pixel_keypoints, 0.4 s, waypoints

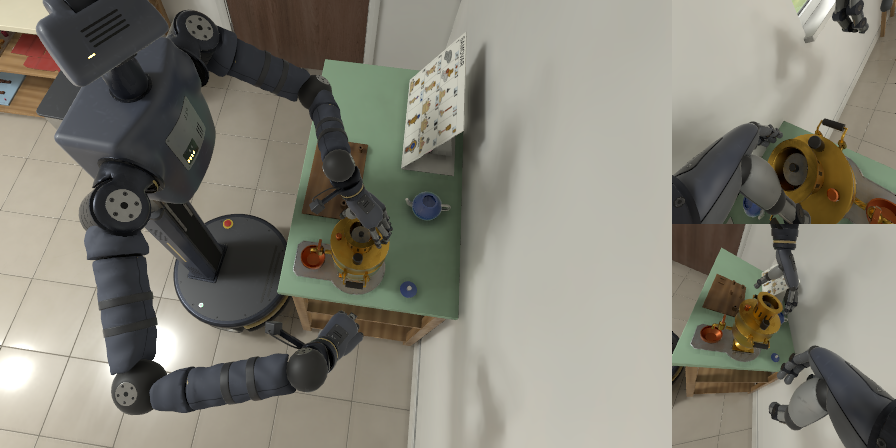R -1 251 949, -2 40 92, 62 -71 32, 34, tips 15 22 125, 23 71 125, 7 71 126, -10 40 66, -21 39 59. L 67 15 1097, -6 38 92, -78 -59 19, 96, tips 15 15 122, 21 -109 123, 4 -110 124, -13 -110 120, -28 -106 101. Base. Camera 1313, 1 -40 -92

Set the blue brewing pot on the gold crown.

R500649500492675501505650499t500500500i500500500m500500500r500500500l501500499 L527421498504438499540475497t500501500i500500499m500501499r500500500l499497498 B500500500
